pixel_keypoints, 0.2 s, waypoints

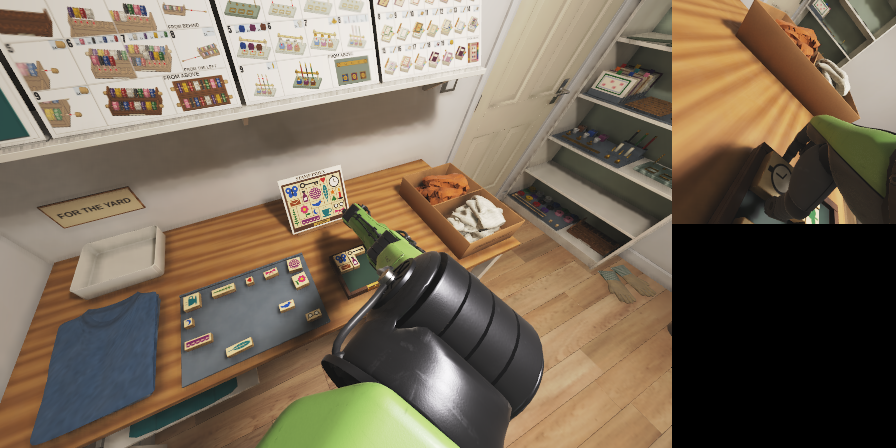R 167 85 963, 7 77 63, 92 -30 26, 31, tips 15 14 125, 15 77 126, 7 44 72, -10 40 63. Base. Head -52 49. Camera 828, 0 -66 -75

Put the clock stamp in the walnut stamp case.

R541495501536532502545528499t500503500i500498500m500500500r500500501 B500500500 E501500
